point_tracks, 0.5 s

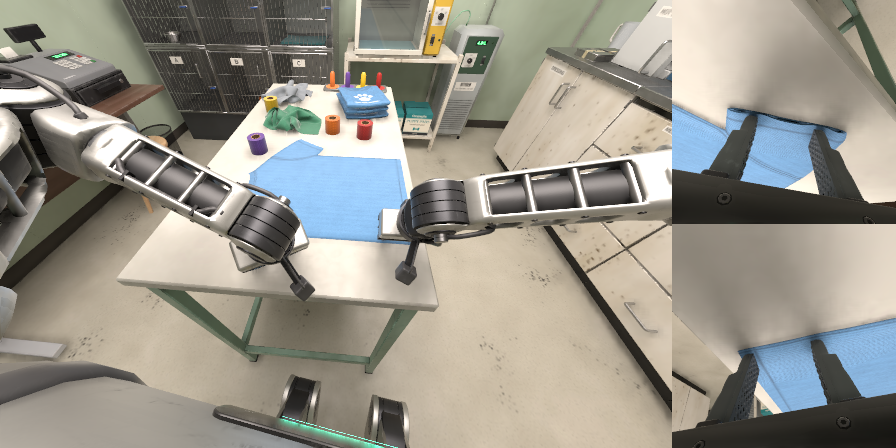R 135 26 483, 4 22 97, -100 -6 5, 50. L -125 59 453, -22 26 94, -89 34 -30, 50. Base. Head 11 49. Camera 1237, 0 -66 -75
0: (414.8, 222.7, 0.366)
1: (414.2, 236.1, 0.481)
2: (381.1, 233.9, 0.485)
10: (269.8, 241.9, 0.340)
11: (255.8, 258.9, 0.443)
12: (289.6, 246.0, 0.463)
base: (0.000, 0.000, 0.000)
head: (0.200, 0.849)

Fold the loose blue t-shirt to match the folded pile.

0: (414.3, 222.9, 0.368)
1: (410.0, 236.3, 0.483)
2: (384.7, 234.6, 0.486)
10: (270.1, 242.6, 0.342)
11: (259.1, 258.3, 0.446)
12: (286.9, 247.7, 0.463)
